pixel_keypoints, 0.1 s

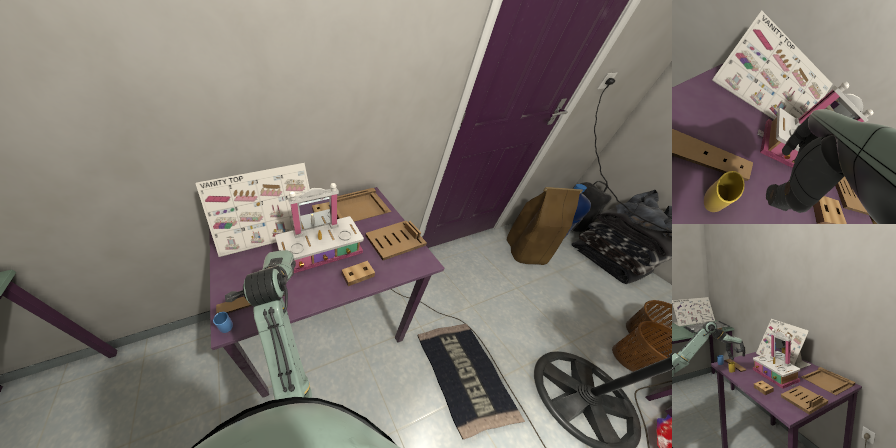R -170 176 805, 7 59 80, -10 -80 60, 35, tips 19 19 149, 20 93 150, 8 53 90, -13 48 80. Base. Head -23 43. Camera 805, 0 -73 -69

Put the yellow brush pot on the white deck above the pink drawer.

R429574496437608501438588494t500500500i500500500m500499499r500500499 B500500500 E500500
